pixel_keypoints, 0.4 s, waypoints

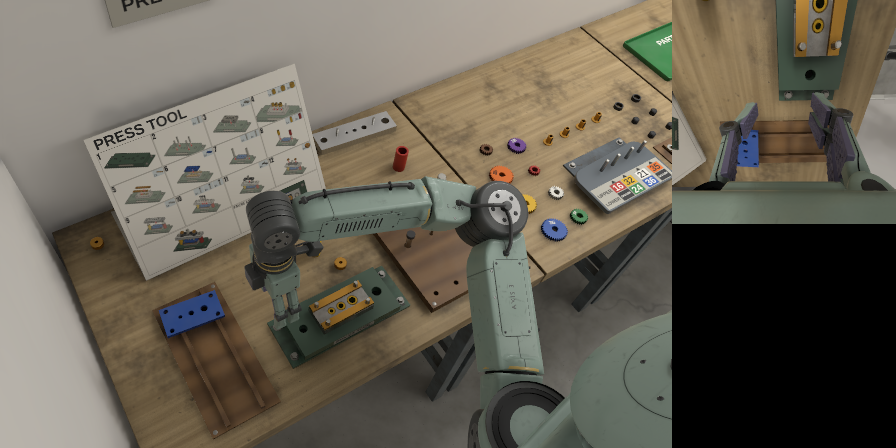R -107 137 1089, -6 57 82, 50 73 -47, 67. Base. Camera 1931, 6 -57 -82

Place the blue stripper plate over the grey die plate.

R342568515344588515360651512
